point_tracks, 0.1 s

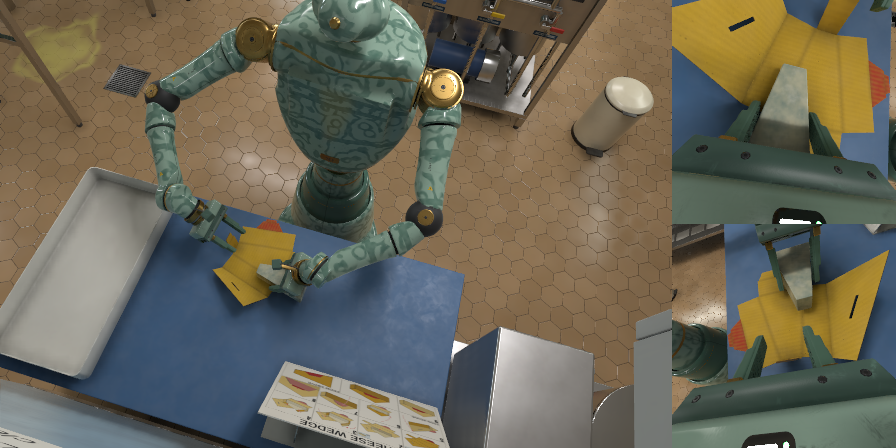R -284 44 1315, 67 54 50, -34 83 -44, 52. L -164 152 1327, -60 17 78, 33 -84 43, 64. Base. Camera 1292, 7 -44 -90
0: (200.6, 215.4, 1.255)
1: (240.6, 228.1, 1.331)
2: (229.6, 249.4, 1.300)
10: (300.3, 272.3, 1.233)
11: (283.2, 263.1, 1.345)
12: (272.0, 289.3, 1.309)
base: (0.000, 0.000, 0.000)

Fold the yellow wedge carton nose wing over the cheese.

0: (193.4, 212.6, 1.254)
1: (233.1, 227.0, 1.327)
2: (223.8, 244.7, 1.301)
10: (300.3, 272.3, 1.235)
11: (282.7, 264.5, 1.346)
12: (272.5, 288.3, 1.312)
